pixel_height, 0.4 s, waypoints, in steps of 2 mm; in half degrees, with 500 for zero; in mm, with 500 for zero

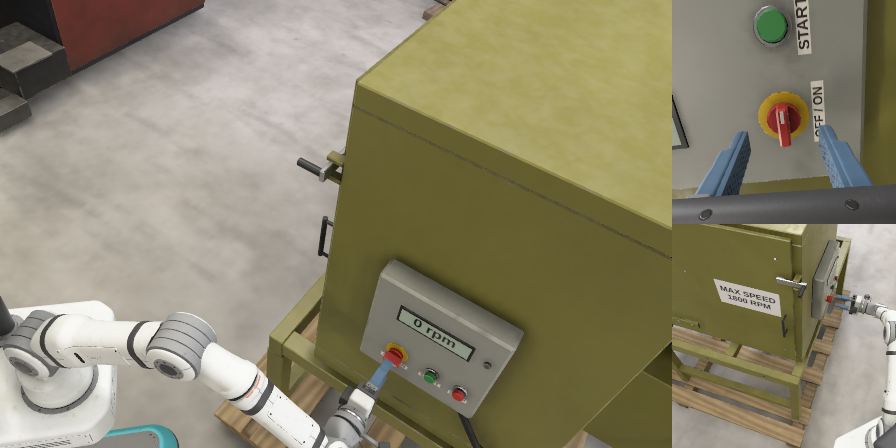R 231 1151 625, 55 0 84, -2 100 2, 57. Camera 2291, 8 73 67, 99 -11 0

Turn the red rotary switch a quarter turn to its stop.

R369392570500500500522
